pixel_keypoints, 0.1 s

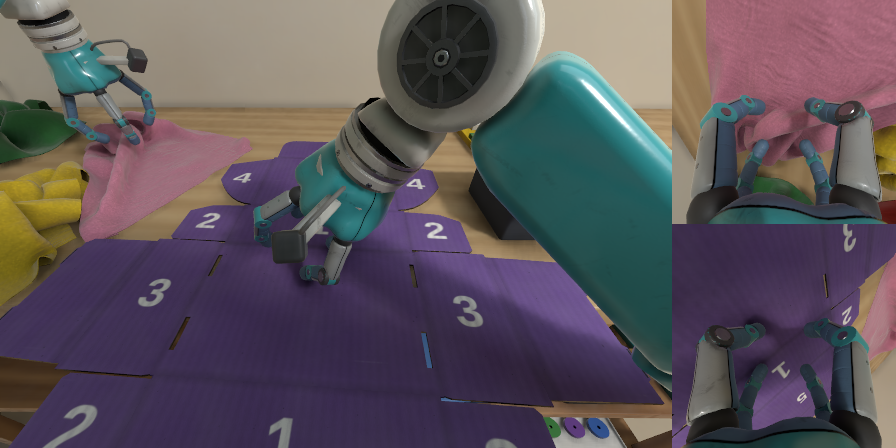R -35 17 299, -46 49 74, -19 -87 46, 58, tips 0 -35 122, 36 0 123, 0 36 123, -36 0 123. L -353 -162 466, 2 59 81, 66 60 -45, 59, tips 0 37 123, 35 0 123, 0 -35 123, -35 0 122. Base. Head 0 40. Camera 233, 0 -76 -65

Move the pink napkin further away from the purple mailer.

R526426519474582512463480517t500498501i501500500m500501500r499500500 L245263551304390532288358536t500501500i504500500m500496500r496500500 B500500500
